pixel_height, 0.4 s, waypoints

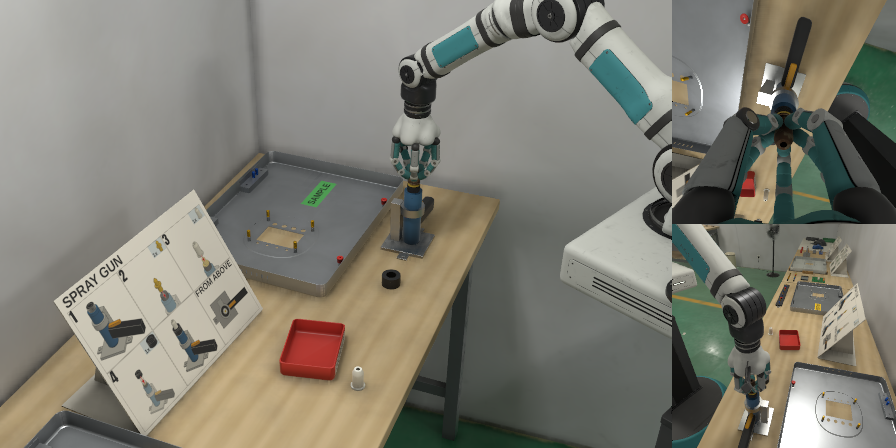R 172 994 1764, 0 100 0, 50 0 -87, 16, tips 0 -16 146, 15 -5 145, 9 13 146, -9 13 145, -16 -5 146. Camera 1191, 0 54 84, 100 1 0

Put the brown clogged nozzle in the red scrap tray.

R414164218500500500485t500513492i483506489m490485489r511485489l518505489
